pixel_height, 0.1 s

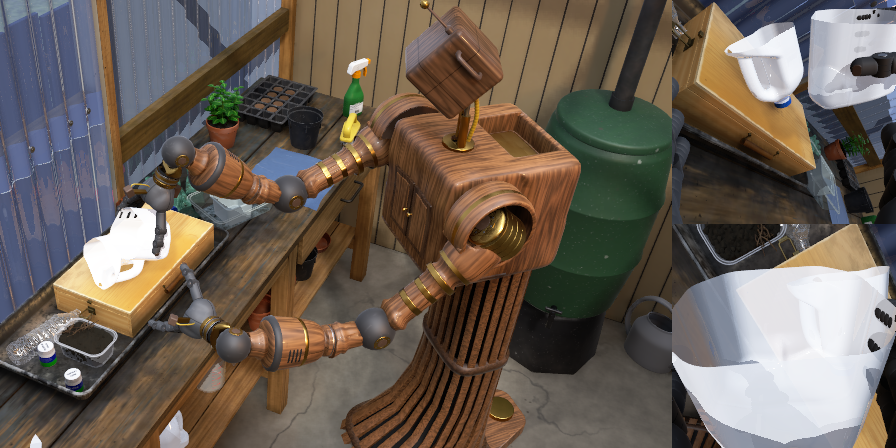R -379 1199 1512, -40 91 -11, -64 -19 74, 119, tips 0 -72 146, 23 66 148, 0 64 148, -23 63 148. L -283 1284 1367, -69 11 72, 35 -82 46, 126, tips 0 76 145, 23 -74 146, 0 -74 146, -23 -74 147. Camera 1504, 5 60 80, 100 -8 0

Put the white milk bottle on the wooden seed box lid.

R142214305516493509485t500507502i500494502m500495501r500494501 L171296220500500500499t500500500i500500500m500500500r500500500
